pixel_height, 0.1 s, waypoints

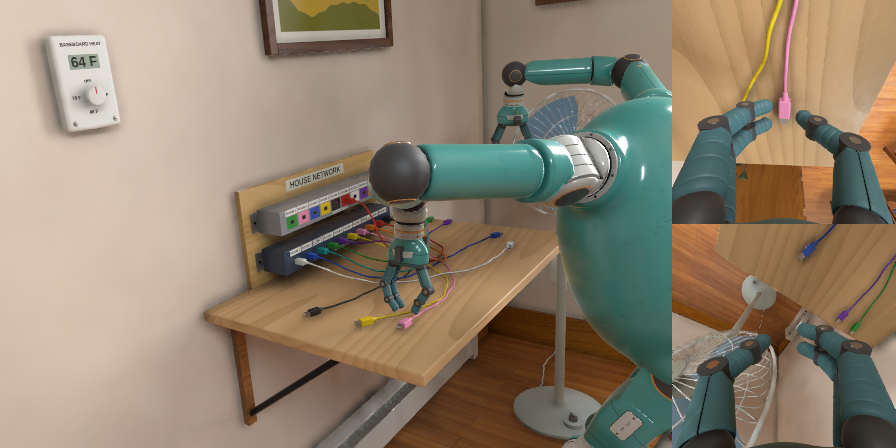R 503 319 1734, -1 99 12, -100 -2 5, 29, tips 0 -23 146, 12 23 147, -12 22 146. L 105 507 1117, -9 99 -7, 78 3 -63, 25, tips 0 22 145, 12 -21 146, -12 -21 146. Base. Camera 553, -2 27 96, 100 9 0

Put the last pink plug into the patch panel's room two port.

R510152234500500500501t500500500i500501500m500501500 L407315020500501500486t500494498i500506499m500505499 B500500500
